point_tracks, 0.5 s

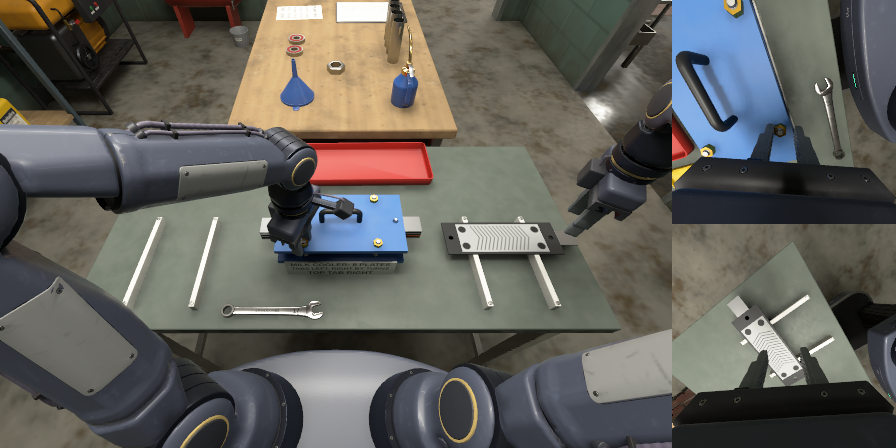R 429 -10 540, 0 58 82, -50 71 -50, 45. L -68 37 601, 1 57 82, -39 76 -52, 28. Base. Head 0 55. Camera 1453, 0 -57 -82
0: (628.1, 169.0, 0.441)
1: (576.8, 205.1, 0.556)
2: (573.1, 230.6, 0.523)
10: (293.4, 204.1, 0.502)
11: (295.2, 251.2, 0.589)
12: (306.0, 232.1, 0.614)
base: (0.000, 0.000, 0.000)
head: (0.001, 0.962)

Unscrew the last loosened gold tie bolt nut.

0: (627.9, 168.9, 0.440)
1: (576.6, 205.1, 0.555)
2: (572.8, 230.6, 0.522)
10: (284.9, 214.7, 0.490)
11: (287.5, 261.1, 0.576)
12: (298.8, 241.4, 0.601)
base: (0.000, 0.000, 0.001)
